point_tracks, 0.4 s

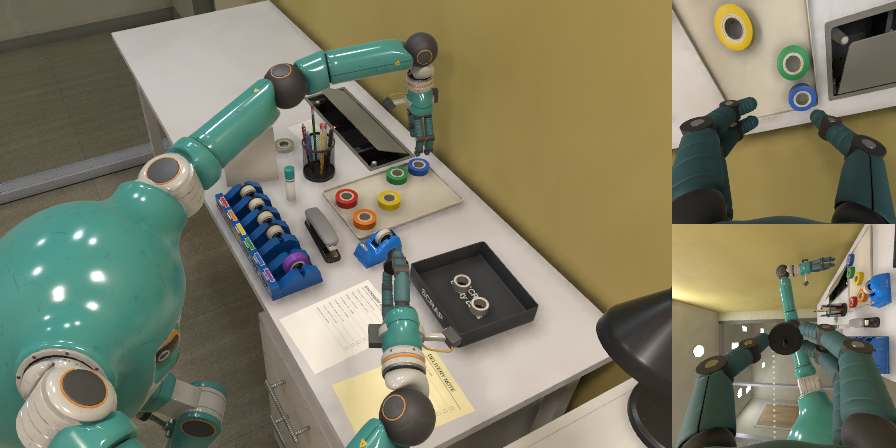R 92 69 953, 1 -76 65, -2 65 76, 31, tips 0 -24 146, 12 24 147, -12 24 147. L 195 -198 1490, 6 73 68, -18 -66 73, 59, tips 0 38 145, 12 -37 147, -12 -37 147. Base. Camera 985, 0 -74 -68
0: (400.5, 337.4, 0.875)
1: (397.2, 257.8, 0.934)
2: (394.0, 278.1, 0.973)
3: (0.000, -0.024, 0.146)
4: (0.012, 0.024, 0.147)
5: (-0.012, 0.024, 0.147)
10: (418.4, 95.6, 1.409)
11: (412.5, 130.5, 1.519)
12: (421.5, 149.1, 1.462)
13: (0.000, 0.038, 0.145)
14: (0.012, -0.037, 0.147)
15: (-0.012, -0.037, 0.147)
base: (0.000, 0.000, 0.000)

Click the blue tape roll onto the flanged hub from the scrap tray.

0: (400.5, 337.4, 0.875)
1: (396.7, 260.8, 0.939)
2: (394.4, 275.3, 0.967)
3: (0.000, -0.015, 0.143)
4: (0.012, 0.018, 0.145)
5: (-0.012, 0.018, 0.145)
10: (419.0, 96.1, 1.417)
11: (413.1, 130.6, 1.528)
12: (422.1, 149.3, 1.470)
13: (0.000, 0.039, 0.145)
14: (0.012, -0.038, 0.147)
